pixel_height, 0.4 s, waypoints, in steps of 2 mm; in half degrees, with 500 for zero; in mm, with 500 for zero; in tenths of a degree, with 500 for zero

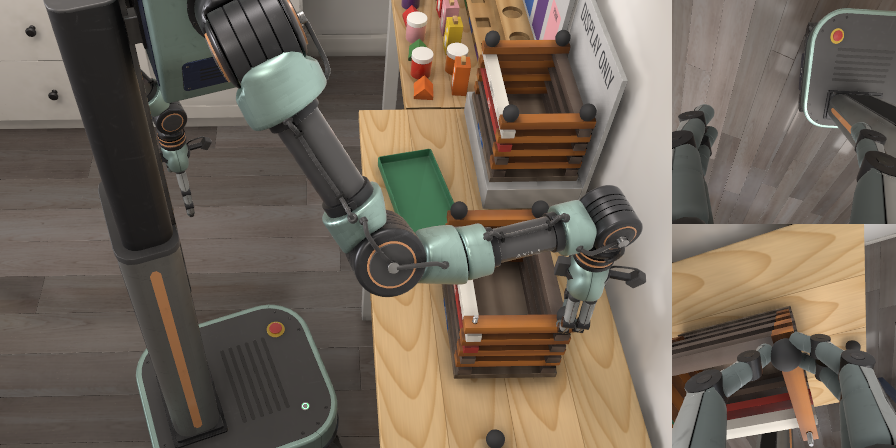R 381 1066 701, 0 100 0, -17 0 -99, 17, tips 0 -18 145, 12 13 146, -12 19 147. L -348 1366 1242, 0 100 0, 36 0 -93, 126, tips 0 75 145, 12 -74 147, -12 -74 147. Base. Camera 2044, 1 77 64, 100 -1 0

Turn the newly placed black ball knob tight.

R568312489500527500485t500527486i500482492m500475489 L181186339500500500500 B500500500
